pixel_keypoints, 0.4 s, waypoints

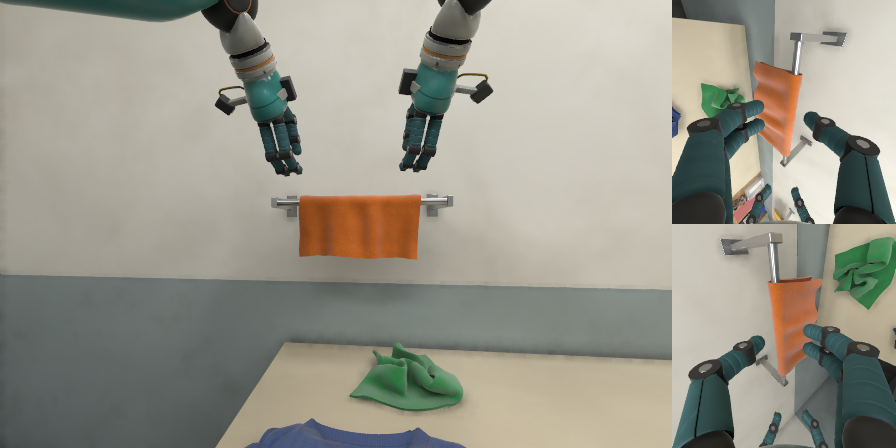R 130 -125 482, -8 64 76, -6 76 -65, 42, tips 0 -30 145, 12 29 147, -12 29 147. L -78 -121 497, 23 65 73, 6 -75 65, 44, tips 0 31 146, 12 -30 146, -12 -30 146. Base. Head 6 0. Camera 1115, 0 -100 -1

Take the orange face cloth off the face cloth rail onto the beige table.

R592362695572424658575457664t500501500i500500500m500499500 L453369700473427664470458671t500500500i500501500m500501500 B500500500 E500500
